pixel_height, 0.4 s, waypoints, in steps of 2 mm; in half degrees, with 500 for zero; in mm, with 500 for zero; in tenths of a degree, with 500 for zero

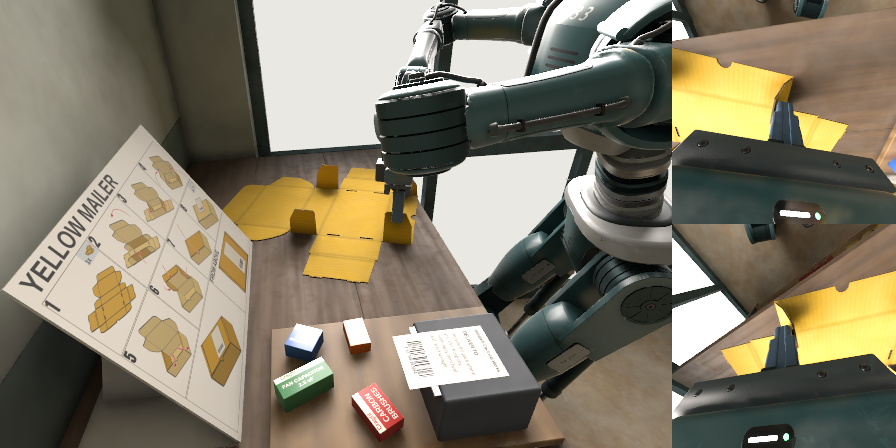R 154 413 877, -1 100 0, -23 0 -97, 0. L 110 414 687, -1 100 0, -22 0 -97, 0. Base. Camera 1296, -1 53 85, 100 3 0

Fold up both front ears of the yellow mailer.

R404190424499498501500 L397222424500500500500 B499500500
